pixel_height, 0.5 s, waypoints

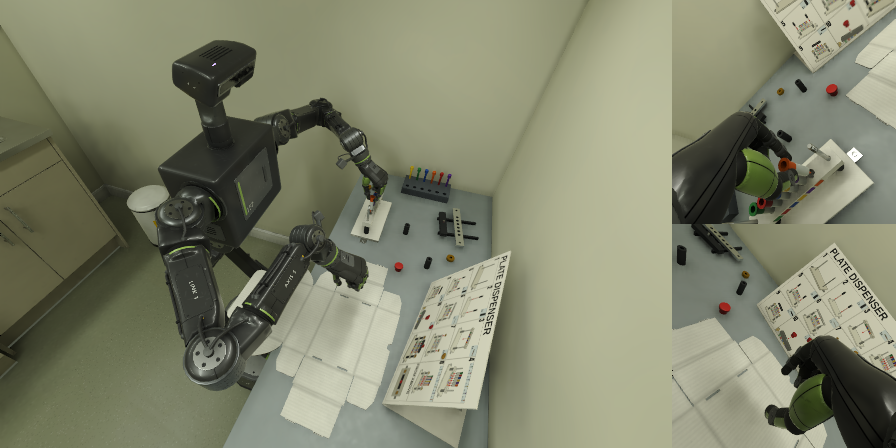R 47 724 481, 0 100 0, 100 0 1, 28, tips 15 17 124, 15 76 125, 6 43 74, -10 40 66, -21 39 59. L 140 741 849, 0 100 0, -87 0 50, 3, tips 15 -33 124, 16 -56 125, 7 -45 63, -10 -42 56, -22 -42 51. Base. Camera 897, 1 72 70, 100 -1 0

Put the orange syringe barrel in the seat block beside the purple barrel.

R349281173500500500499t500499500i500501500m500500500r500500500l500500499 L371201137504500497497t501491498i501508497m500500501r500500500l501500500 B500500500
